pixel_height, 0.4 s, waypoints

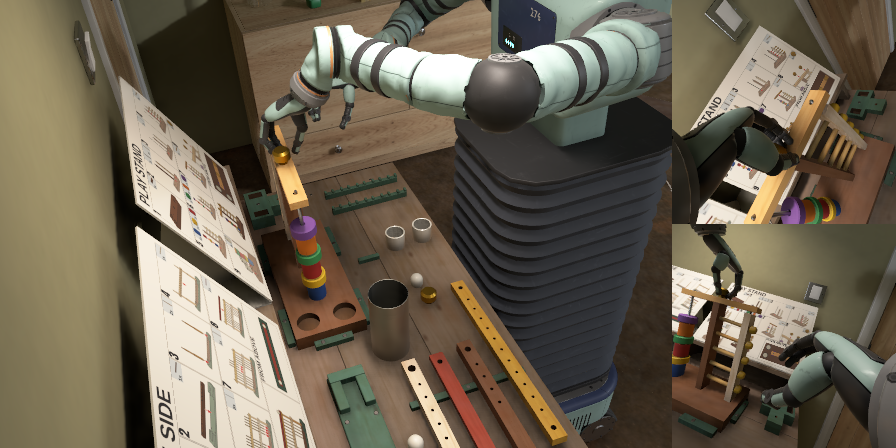R -72 672 1138, -27 71 -65, -85 -50 -19, 46, tips 12 10 105, 18 69 105, 4 68 105. L -134 584 906, 0 100 0, 99 0 -11, 13, tips 12 -28 104, 18 -53 105, 4 -53 104. Base. Camera 882, -6 64 77, 100 9 0

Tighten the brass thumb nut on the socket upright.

R329119210500500500500t500499500i500500500 L286149297500495500522t501511501i500491500m500489501 B500500500
